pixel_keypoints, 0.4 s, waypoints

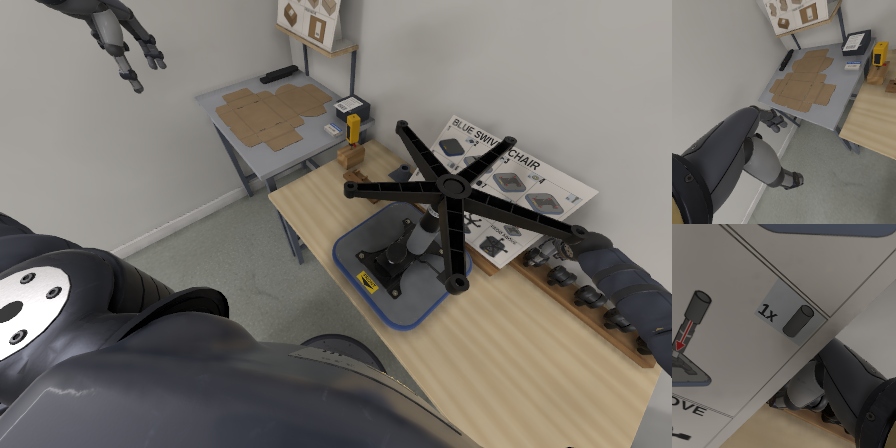R 648 98 714, 0 55 84, 80 -50 33, 66, tips 15 7 125, 23 87 126, 6 87 125, -10 40 66, -21 39 60. L -358 -287 423, 0 55 84, 7 83 -55, 78, tips 15 0 124, 24 -93 126, 6 -93 125, -10 -40 66, -21 -39 59. Base. Head 21 57. Camera 728, 0 -55 -84

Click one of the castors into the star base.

R731518511693555512704537507t500502500i500499500m500498500r500500500l501500500 L252139499299292496320255503t500501500i500500500m500500500r500500500l500500500 B500500500 E499500
